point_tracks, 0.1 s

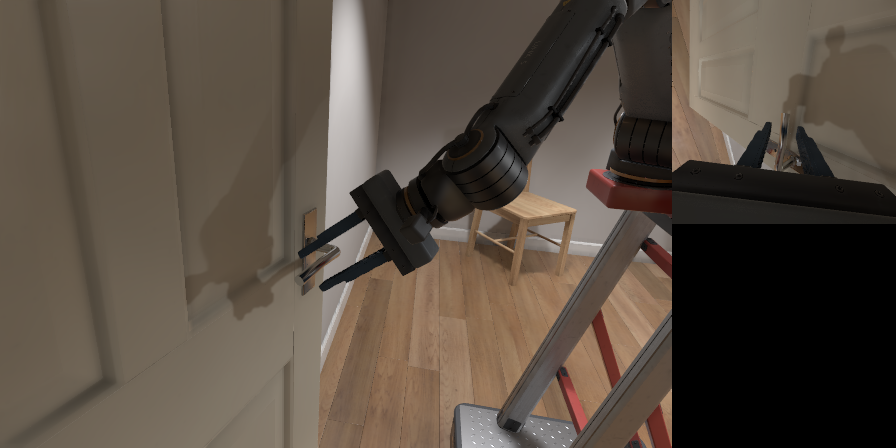R -25 63 675, -73 46 50, -54 -84 -1, 46. Camera 1332, 4 -93 -36
0: (381.6, 228.1, 0.615)
1: (330.1, 284.4, 0.675)
2: (305.7, 246.7, 0.675)

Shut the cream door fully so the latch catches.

0: (367.3, 236.9, 0.627)
1: (317.7, 291.4, 0.688)
2: (293.9, 254.4, 0.687)
